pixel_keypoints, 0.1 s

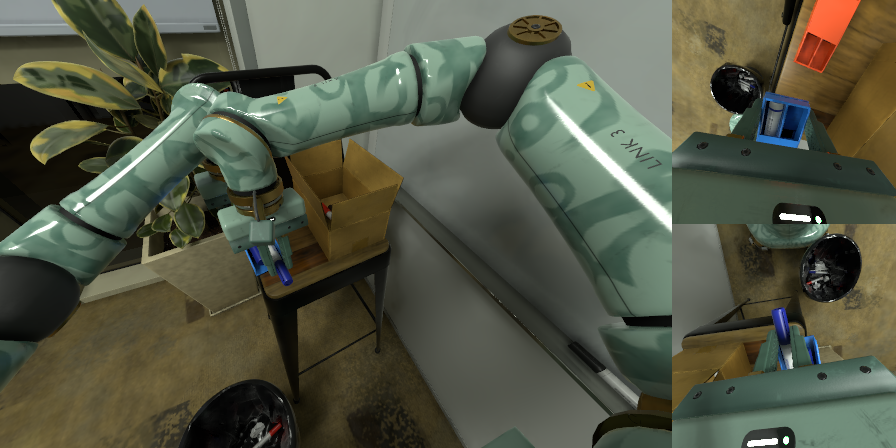R -97 68 383, 6 79 61, -85 36 -39, 18. L -187 -6 474, -2 71 70, 84 -37 40, 55. Base. Head -21 43. Camera 1205, 0 -73 -68

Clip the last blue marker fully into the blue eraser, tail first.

R424469499456549505428568492 L394420500426486495396502504 B500500500
